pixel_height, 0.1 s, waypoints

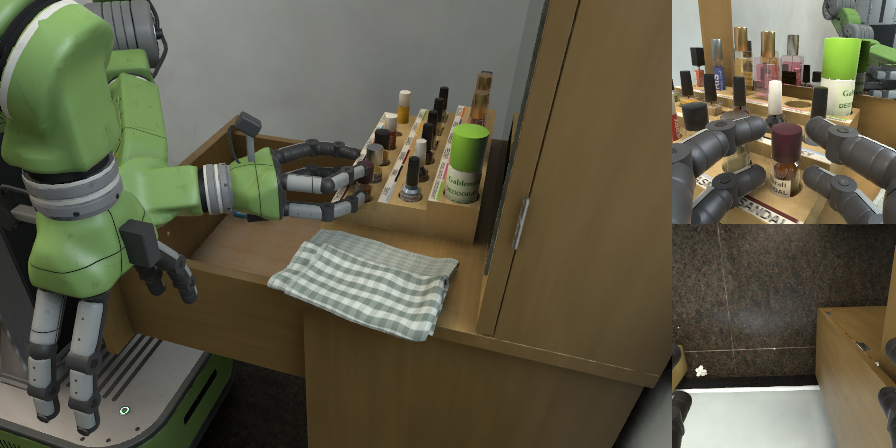R -181 353 321, 0 100 0, 31 0 95, 126, tips 19 -74 146, 18 74 147, -18 74 146, -18 -74 147. L 23 328 574, 98 0 22, 22 0 -98, 24, tips 18 21 146, 18 -19 146, -18 -20 146, -18 21 146. Base. Camera 564, 1 57 82, 100 -1 0

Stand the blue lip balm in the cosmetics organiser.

R125340211t499500499i500500500m500500500r500500500 L342167242500500500499t500499500i500499500m500499500r500500500 B500500500
